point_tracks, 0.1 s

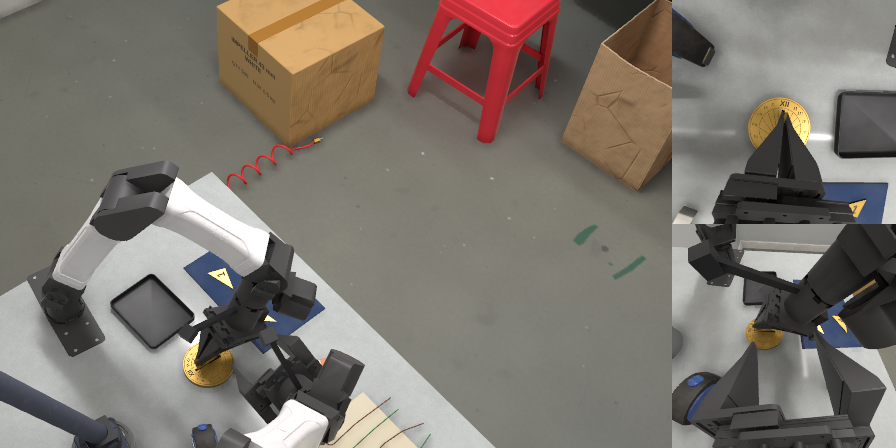R -135 209 1403, -55 -26 80, 70 -66 27, 75. L -235 234 1486, -44 73 52, -59 -67 45, 2. Camera 1373, 8 -61 -79
0: (289.2, 381.0, 1.308)
1: (230.8, 372.0, 1.391)
2: (273.1, 331.0, 1.416)
10: (224.6, 311.5, 1.424)
11: (195.7, 354.2, 1.491)
12: (202.3, 363.6, 1.481)

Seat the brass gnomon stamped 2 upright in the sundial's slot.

10: (224.5, 312.1, 1.426)
11: (195.9, 355.2, 1.493)
12: (201.9, 363.8, 1.484)
